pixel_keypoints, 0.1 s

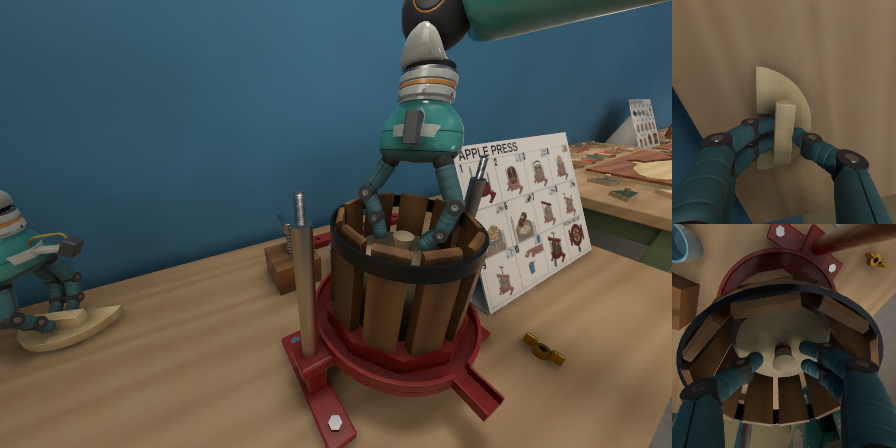R 86 11 300, -7 97 24, 87 18 -46, 40, tips 0 -32 145, 12 24 146, -12 26 146. L -442 145 376, 1 90 44, 20 43 -88, 13, tips 0 15 144, 12 -15 146, -12 -16 146. Base. Head 0 28. Camera 345, 0 -88 -47

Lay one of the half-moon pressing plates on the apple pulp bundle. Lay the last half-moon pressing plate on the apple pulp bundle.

R586334468548487469594498473t500505500i500502500m500500500 L172538499213643516223628484t500472484i500525488m500525488 B500500500
